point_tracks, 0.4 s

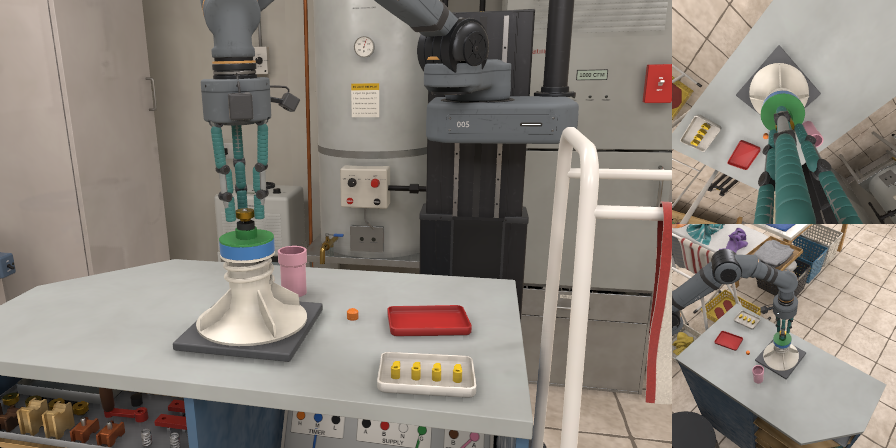R -143 -23 923, 2 96 27, -96 -5 27, 35. Camera 436, -2 -96 -28
0: (237.8, 130.9, 0.890)
1: (259.4, 209.1, 0.915)
2: (227.2, 207.4, 0.930)

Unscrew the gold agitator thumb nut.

0: (238.2, 131.1, 0.890)
1: (248.0, 212.5, 0.899)
2: (238.9, 204.6, 0.947)
